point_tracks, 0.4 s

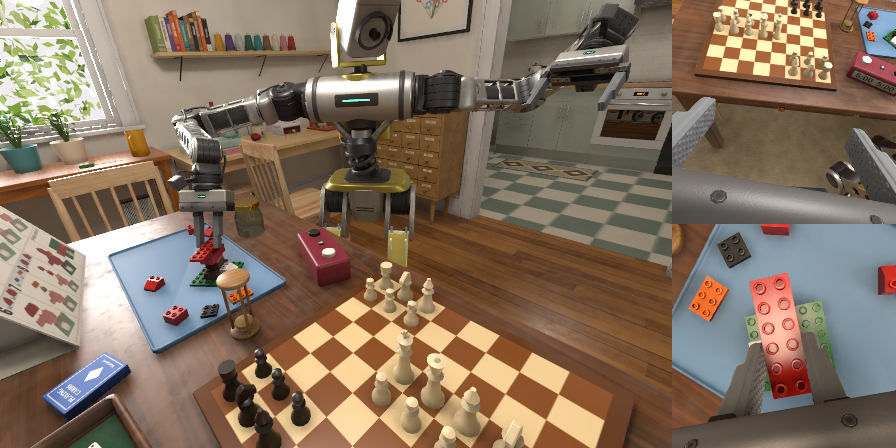R -295 44 715, 2 100 4, -99 1 12, 31. L 441 -234 594, -59 79 -16, -58 -28 76, 110. Base. Camera 428, -6 -90 -43
0: (206.3, 190.1, 0.711)
1: (218.4, 241.9, 0.712)
2: (197.7, 242.0, 0.718)
10: (591.9, 57.7, 0.613)
11: (527.9, 102.4, 0.644)
12: (606.0, 101.0, 0.545)
base: (0.000, 0.000, 0.000)

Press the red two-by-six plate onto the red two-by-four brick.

0: (207.5, 193.4, 0.715)
1: (212.8, 244.9, 0.717)
2: (204.7, 244.9, 0.719)
10: (591.9, 57.8, 0.613)
11: (527.9, 102.6, 0.644)
12: (605.9, 101.1, 0.545)
